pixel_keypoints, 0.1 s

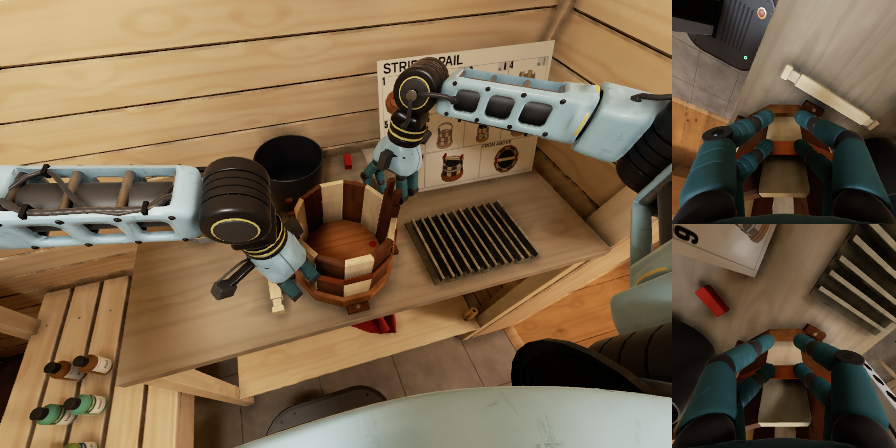R 100 -56 582, -12 67 73, 71 58 -41, 19, tips 18 -18 131, 19 18 131, -19 18 131, -19 -18 131. L -74 84 476, 11 48 87, -71 -58 41, 20, tips 19 19 131, 19 -18 131, -19 -19 131, -19 19 131. Base. Head -15 54. Camera 1364, 0 -58 -81

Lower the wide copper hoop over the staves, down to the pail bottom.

R562388510537454509555471505i500500500m500502500r500498501 L435532525449561522466588519t500499500i500500501m500498501r500503500 B500500500
